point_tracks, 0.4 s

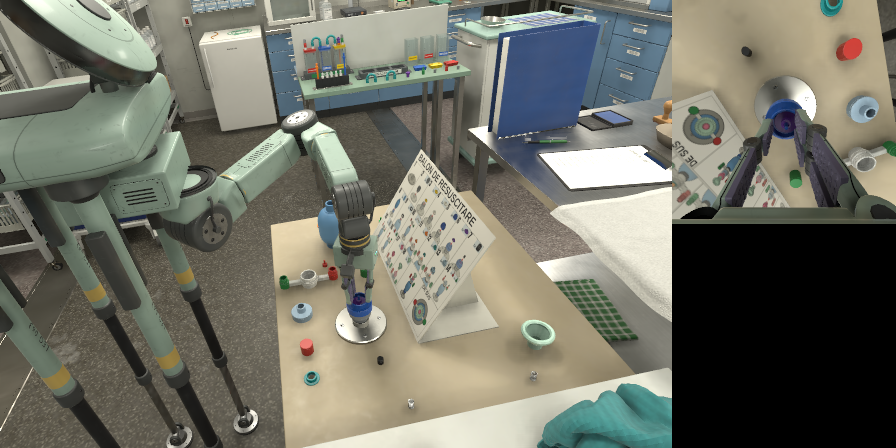R 53 155 940, 9 82 57, -96 -8 27, 27. Base. Camera 767, -10 -82 -57
0: (354.9, 250.2, 0.872)
1: (368.7, 293.2, 0.933)
2: (348.3, 290.7, 0.946)
base: (0.000, 0.000, 0.000)

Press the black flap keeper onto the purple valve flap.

0: (359.5, 250.9, 0.834)
1: (375.5, 296.6, 0.893)
2: (350.5, 292.2, 0.911)
